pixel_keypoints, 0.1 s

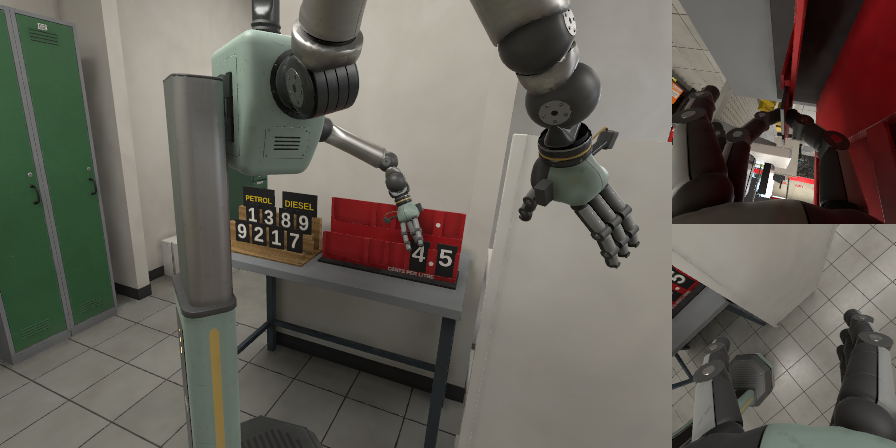R 371 8 554, 43 70 58, 49 35 -79, 126, tips 0 -75 145, 23 74 147, 0 74 147, -23 74 147. L 301 65 1250, 36 93 -6, 44 -11 89, 0, tips 0 9 144, 23 -78 145, 0 -7 147, -23 -83 143. Base. Camera 529, 4 -96 -28

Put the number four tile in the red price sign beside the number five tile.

R727418500 L570479500583525500581526500t500501500i500500500m500499500r500498500 B500500500
